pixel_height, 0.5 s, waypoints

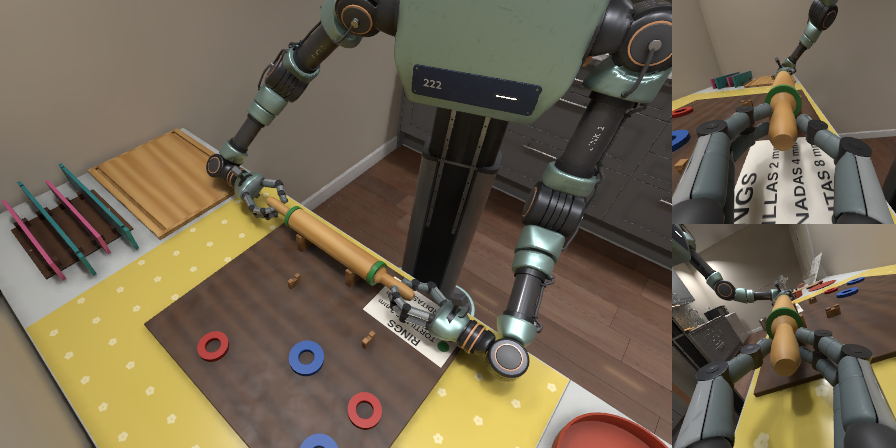R -157 696 744, 74 0 -68, -64 33 -70, 25, tips 0 -21 145, 12 21 146, -12 20 146. L 136 695 480, -74 0 67, 66 15 73, 27, tips 0 22 145, 12 -21 146, -12 -22 146. Base. Camera 767, 0 72 70, 100 1 0

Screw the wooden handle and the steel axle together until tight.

R276205069419500573498t500498500i500496501m500498501 L401288073593500416494t500495499i500503500m500503500 B500500500
